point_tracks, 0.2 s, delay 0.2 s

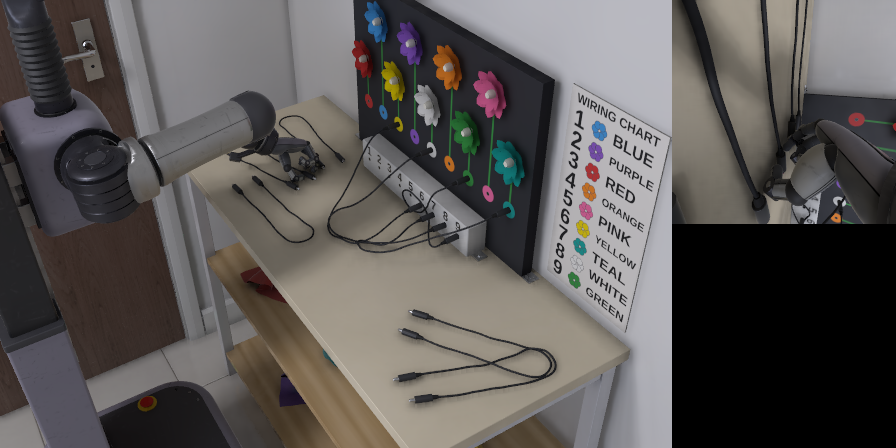R -58 -104 1782, 52 84 14, 69 -51 51, 12, tips 14 22 90, 15 57 92, 5 36 62, -8 34 56. Base. Camera 1013, -6 -79 -62
0: (280.0, 129.3, 1.766)
1: (303.6, 179.5, 1.774)
2: (314.1, 172.5, 1.790)
3: (0.014, 0.022, 0.090)
4: (0.015, 0.057, 0.092)
5: (0.005, 0.036, 0.062)
6: (-0.008, 0.034, 0.056)
base: (0.000, 0.000, 0.000)

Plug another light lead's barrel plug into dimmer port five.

0: (280.3, 130.2, 1.766)
1: (304.9, 179.7, 1.776)
2: (313.3, 174.0, 1.789)
3: (0.014, 0.026, 0.091)
4: (0.015, 0.052, 0.092)
5: (0.005, 0.036, 0.063)
